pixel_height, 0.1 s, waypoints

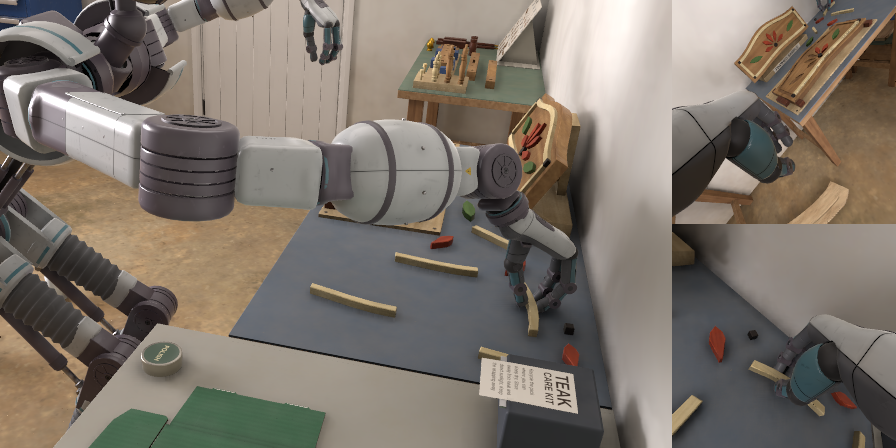R 360 588 972, 0 100 0, 100 0 -3, 9, tips 21 42 153, 34 72 155, 9 72 154. L -21 434 1972, 0 100 0, -79 0 61, 19, tips 21 -38 154, 34 -77 155, 9 -77 155. Camera 609, 3 44 90, 100 -6 0

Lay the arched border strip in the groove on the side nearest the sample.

R531296020500499500491t501508498i499496499m500497498 L319055175500501499501t500500500i500500500
